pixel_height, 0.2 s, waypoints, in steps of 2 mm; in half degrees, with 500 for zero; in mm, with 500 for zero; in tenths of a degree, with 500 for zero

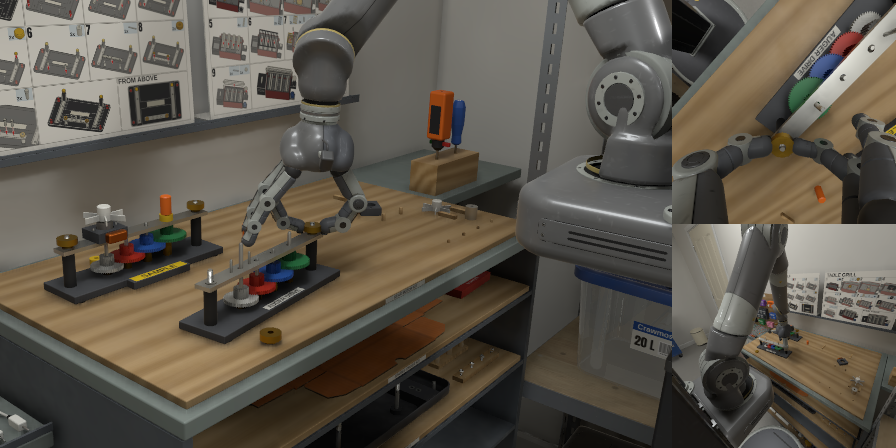R -25 405 1169, -5 100 -1, -99 -5 -11, 21, tips 0 -25 157, 30 97 176, 0 19 159, -30 96 175. Base. Camera 1375, 1 32 95, 100 -4 0

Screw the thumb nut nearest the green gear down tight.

R310229485500526500485t500520490i500498500m500470481r500499500 B500500500
